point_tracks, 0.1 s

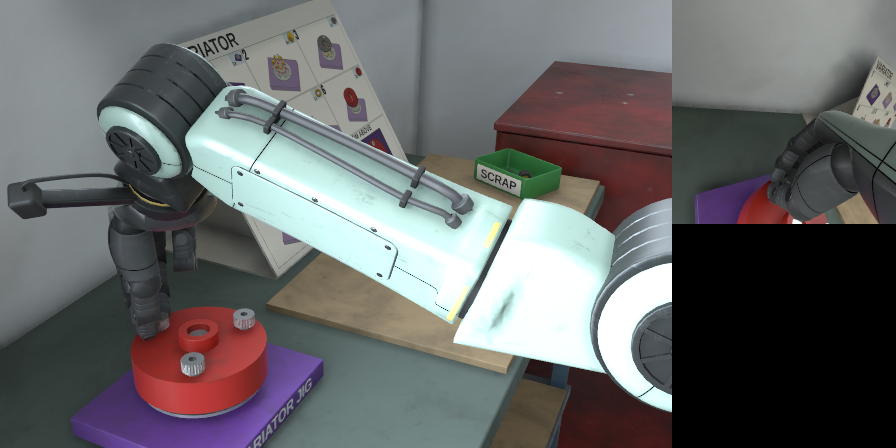R -170 83 722, -1 90 44, -30 -42 86, 4, tips 24 46 148, 29 62 148, 8 74 151, -14 52 67. Camera 1278, 0 -90 -43
0: (136.9, 193.4, 0.669)
1: (150.8, 320.1, 0.712)
2: (148.4, 306.6, 0.732)
3: (0.024, 0.046, 0.148)
4: (0.029, 0.062, 0.148)
5: (0.008, 0.074, 0.151)
6: (-0.014, 0.052, 0.067)

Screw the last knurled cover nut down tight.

0: (140.4, 192.9, 0.672)
1: (152.0, 318.8, 0.714)
2: (156.9, 307.1, 0.732)
3: (0.022, 0.059, 0.143)
4: (0.029, 0.062, 0.147)
5: (0.007, 0.060, 0.145)
6: (-0.014, 0.052, 0.068)
